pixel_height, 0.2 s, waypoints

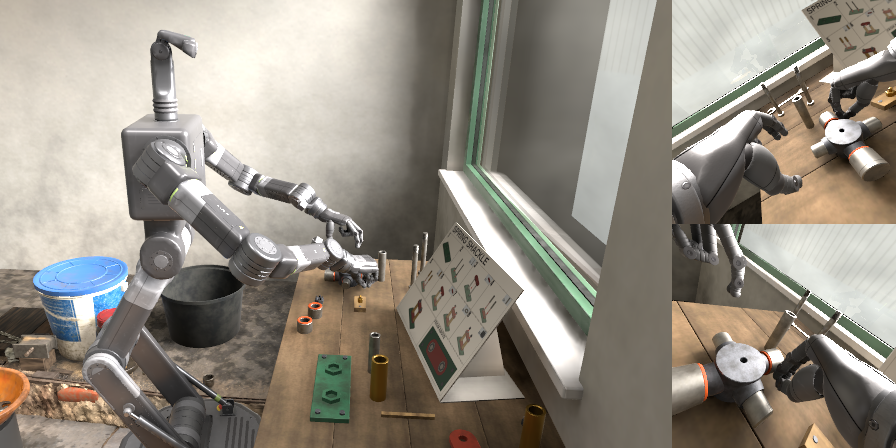R 111 716 1508, 22 93 31, 82 -34 45, 0, tips 13 40 124, 23 48 124, 6 50 125, -10 41 60, -22 40 55. L 49 657 1660, 27 93 -24, -94 31 13, 66, tips 15 -6 124, 23 -87 126, 7 -88 125, -10 -40 66, -21 -39 59. Base. Camera 739, 1 33 94, 100 -3 0

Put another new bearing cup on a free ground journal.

R365280029500500500500t500503499i500500500m500499500r500500500l500500500 L345245082500500500501t500500500i500500500m500500500r500500500l500500500 B500500500
